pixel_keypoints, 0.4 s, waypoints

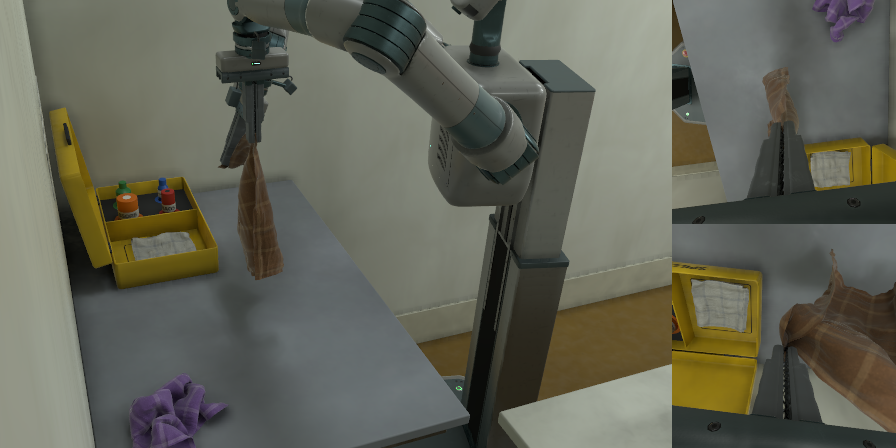R -242 -145 1651, -37 86 34, 33 47 -82, 3. L -161 -174 1453, -4 87 49, -93 15 -34, 2. Base. Camera 1045, 4 -87 -49

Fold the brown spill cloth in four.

R410330503394399509395407505 L419242509413332508427330509 B500501500
